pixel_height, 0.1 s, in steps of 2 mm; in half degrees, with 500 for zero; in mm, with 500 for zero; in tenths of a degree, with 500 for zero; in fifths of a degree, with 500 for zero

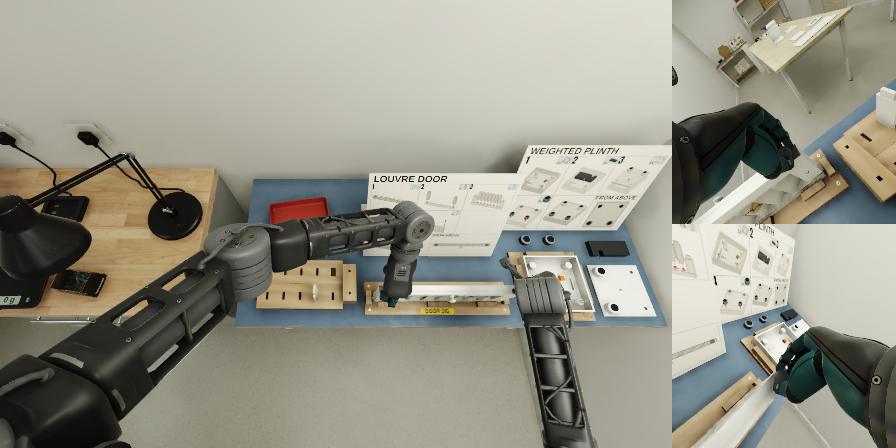R 480 762 139, 0 100 0, 94 0 34, 12, tips 17 34 123, 24 62 125, 5 60 123, -10 41 58. L 132 763 143, 0 100 0, 11 0 99, 13, tips 15 -34 123, 24 -60 124, 6 -63 125, -10 -40 59. Base. Head 16 67. Camera 1732, 0 92 39, 100 0 0

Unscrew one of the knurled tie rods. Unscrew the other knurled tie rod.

R522288485501473500488t500525489i498486495m501490496r500501498 L386287485500473500487t501489496i498504498m499507497r500499497 B500500500
